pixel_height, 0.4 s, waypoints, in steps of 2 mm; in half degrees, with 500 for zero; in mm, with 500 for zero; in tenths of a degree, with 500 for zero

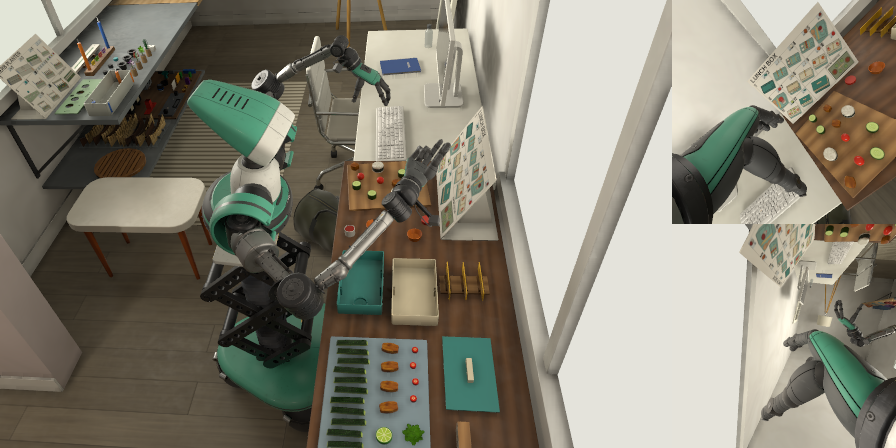R 228 871 1193, 63 -66 42, 4 56 83, 96, tips 15 -12 123, 23 106 124, 6 106 125, -10 40 66, -21 39 60. L 51 1043 1727, 0 100 1, -96 0 27, 96, tips 15 12 123, 21 -106 124, 4 -106 125, -13 -107 122, -28 -104 102. Base. Camera 2214, -5 69 72, 100 7 0

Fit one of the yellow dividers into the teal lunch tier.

R457155670594510566500t500500500i499500500m499500500r500500500l501499500 L369100586 B500500500
